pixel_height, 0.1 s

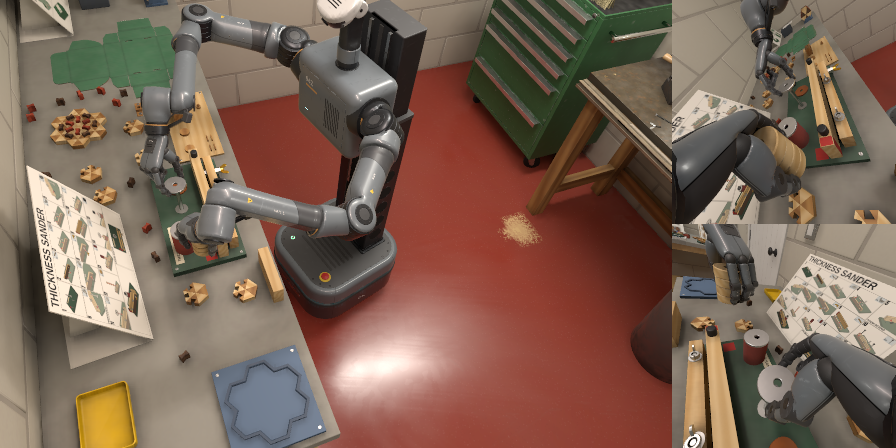R -366 1100 946, 32 94 -12, -42 3 -91, 34, tips 18 12 124, 27 80 125, 6 45 63, -14 43 57. L -245 1074 733, 0 100 0, 72 0 -69, 45, tips 17 -16 124, 26 -77 125, 6 -77 125, -15 -70 121. Base. Camera 1230, 6 80 60, 100 -8 0

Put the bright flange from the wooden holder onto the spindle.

R172183126501500500486t503520497i498479496m500500500r500500500 L203243156500500500485t505463489i498525494m500514497r500500500
